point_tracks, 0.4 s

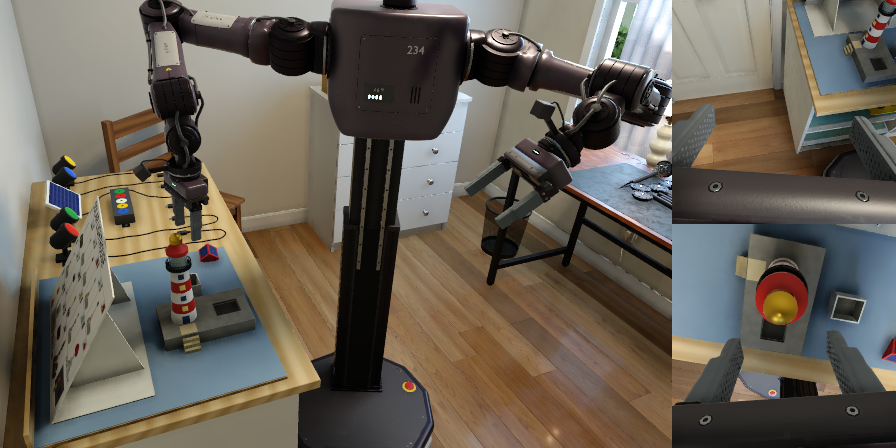R -322 7 1163, -8 88 47, -64 -41 65, 68. L 249 -34 879, -79 60 15, -19 -46 87, 110. Base. Camera 879, 5 -87 -50
0: (183.8, 175.4, 1.106)
1: (196.2, 234.8, 1.134)
2: (177.8, 218.1, 1.191)
10: (548.6, 156.8, 0.861)
11: (470.7, 186.2, 0.936)
12: (505.1, 220.0, 0.823)
base: (0.000, 0.000, 0.000)

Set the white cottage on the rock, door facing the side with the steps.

0: (204.2, 193.6, 1.172)
1: (218.5, 248.5, 1.203)
2: (190.8, 235.9, 1.243)
10: (548.8, 156.9, 0.861)
11: (470.8, 186.2, 0.936)
12: (505.2, 220.1, 0.823)
